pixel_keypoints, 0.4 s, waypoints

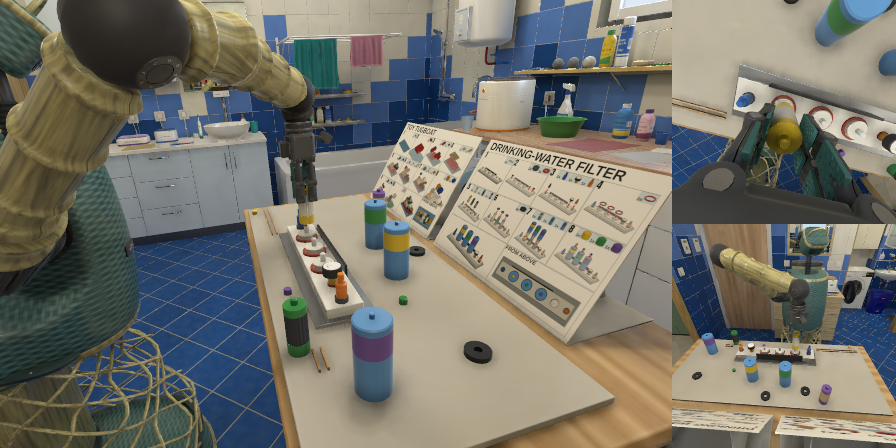R -78 -78 915, 6 93 37, 28 34 -90, 35. Base. Camera 431, -5 -93 -37

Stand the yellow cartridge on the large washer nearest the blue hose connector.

R462392507465460503469468511 B500500500
